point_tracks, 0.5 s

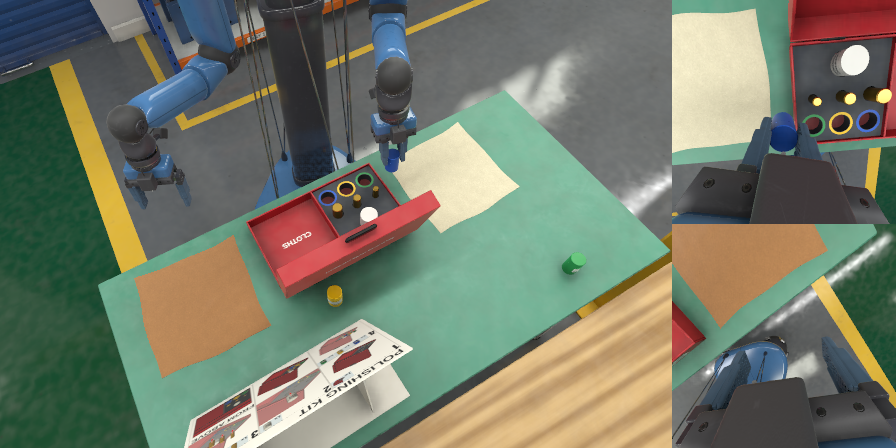R -403 -56 1076, 5 64 77, -100 6 1, 94. L 139 -165 1111, 9 63 77, -97 23 -8, 32. Base. Camera 1843, -4 -48 -88
0: (145.8, 161.6, 0.985)
1: (188.4, 197.9, 1.076)
2: (140.4, 201.0, 1.077)
10: (392.4, 115.5, 1.018)
11: (381.5, 157.8, 1.109)
12: (402.2, 153.1, 1.113)
base: (0.000, 0.000, 0.000)

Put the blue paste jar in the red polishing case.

0: (145.9, 161.6, 0.985)
1: (188.4, 197.9, 1.076)
2: (140.4, 201.1, 1.077)
10: (357.0, 92.4, 1.057)
11: (350.6, 134.3, 1.149)
12: (366.8, 131.0, 1.152)
